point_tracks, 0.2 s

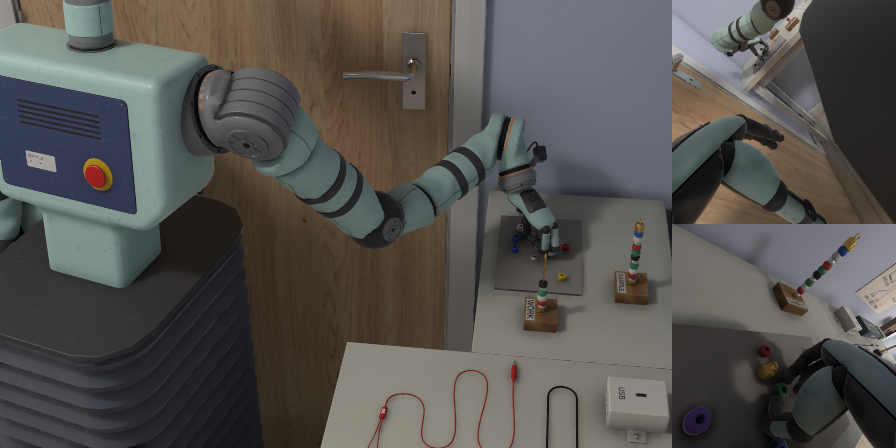R 341 47 1837, 4 82 57, 45 49 -74, 9, tips 15 24 91, 15 54 91, 5 37 62. L -287 -61 1897, 4 82 57, -100 3 2, 81, tips 13 10 103, 18 -89 104, 3 -90 105. Base. Camera 1102, -4 -82 -57
0: (541.9, 191.2, 1.769)
1: (532.3, 246.3, 1.848)
2: (542.3, 255.0, 1.827)
3: (0.015, 0.024, 0.091)
4: (0.015, 0.054, 0.091)
5: (0.005, 0.037, 0.062)
10: (161.4, 127.9, 1.829)
11: (141.7, 188.9, 1.898)
12: (199.2, 186.8, 1.896)
13: (0.013, 0.010, 0.103)
14: (0.018, -0.089, 0.104)
15: (0.003, -0.090, 0.105)
base: (0.000, 0.000, 0.000)

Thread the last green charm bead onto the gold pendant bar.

0: (541.9, 191.6, 1.769)
1: (532.8, 247.4, 1.847)
2: (541.2, 254.7, 1.829)
3: (0.014, 0.027, 0.091)
4: (0.015, 0.050, 0.092)
10: (161.5, 127.9, 1.829)
11: (141.9, 188.9, 1.898)
12: (199.4, 186.8, 1.896)
